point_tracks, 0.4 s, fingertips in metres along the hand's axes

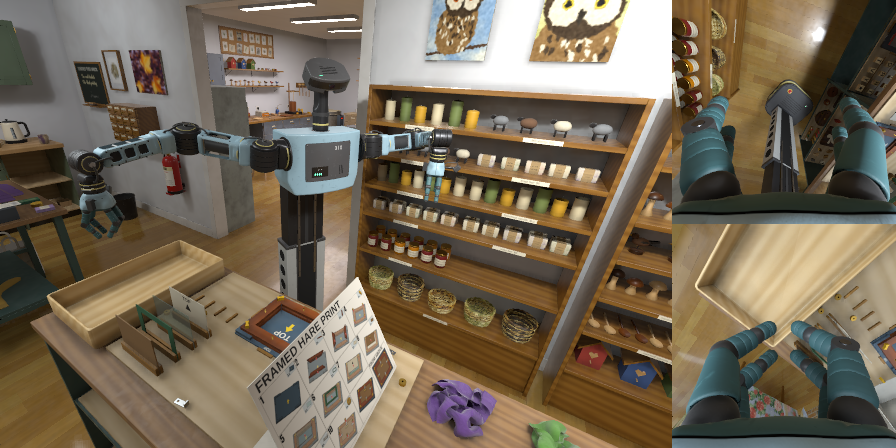R -722 24 990, -4 91 42, 97 -6 22, 14, tips 18 -15 131, 19 15 131, -19 15 131, -19 -15 131. L 386 -123 1274, -4 91 42, -26 40 -88, 112, tips 19 66 131, 19 -66 131, -19 -66 131, -19 66 131. Base. Camera 787, 4 -91 -42
0: (95.0, 194.6, 0.939)
1: (99.6, 231.0, 0.986)
2: (111.9, 230.2, 0.993)
3 thumb: (0.018, -0.015, 0.131)
4 index: (0.019, 0.015, 0.131)
5 middle: (-0.019, 0.015, 0.131)
6 ring: (-0.019, -0.015, 0.131)
10: (435.4, 163.5, 1.224)
11: (430.2, 198.0, 1.216)
12: (430.1, 187.8, 1.332)
13 thumb: (0.019, 0.066, 0.131)
14 index: (0.019, -0.066, 0.131)
15 middle: (-0.019, -0.066, 0.131)
16 ring: (-0.019, 0.066, 0.131)
base: (0.000, 0.000, 0.000)

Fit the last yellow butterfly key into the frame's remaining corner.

0: (95.0, 197.8, 0.944)
1: (99.8, 233.8, 0.990)
2: (111.9, 233.1, 0.998)
10: (434.3, 165.4, 1.227)
11: (429.2, 199.8, 1.220)
12: (429.1, 189.5, 1.336)
